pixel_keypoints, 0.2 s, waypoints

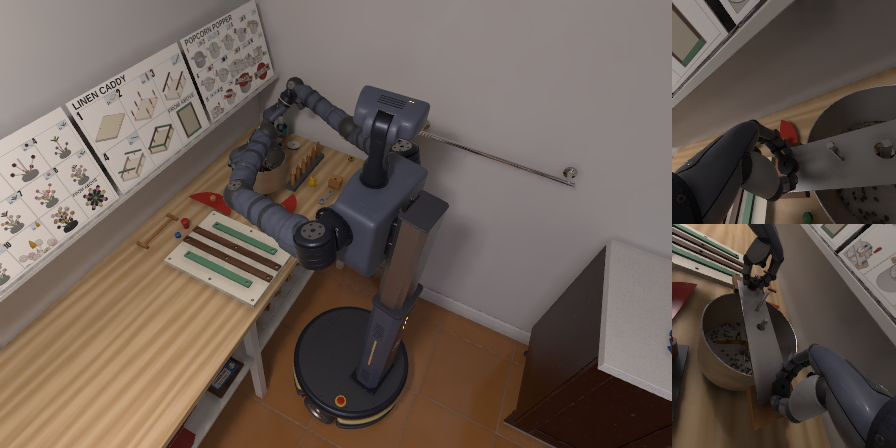R -263 -385 1772, -7 66 75, -89 30 -35, 24, tips 15 28 125, 24 67 126, 6 67 125, -10 40 66, -21 39 59. L -361 -211 1609, -7 66 75, 100 8 2, 24, tips 15 -26 124, 24 -65 125, 6 -65 126, -10 -41 66, -22 -39 60. Base. Camera 2090, 7 -66 -75

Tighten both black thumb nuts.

R437328500441364497435365502t503529489i498485495m499486494r500500498l501500497 L404381500412419499403417501t500491498i500504499m499506497r500500499l501500499 B500500500
